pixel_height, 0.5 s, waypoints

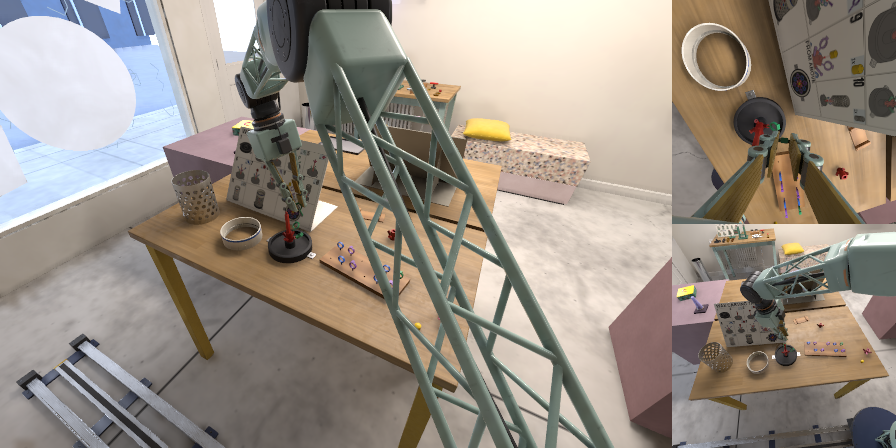R -124 499 794, 24 97 -9, 79 -14 60, 21. Base. Camera 651, 0 59 80, 100 0 0

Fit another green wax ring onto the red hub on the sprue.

R268210124476453494479 B500500500
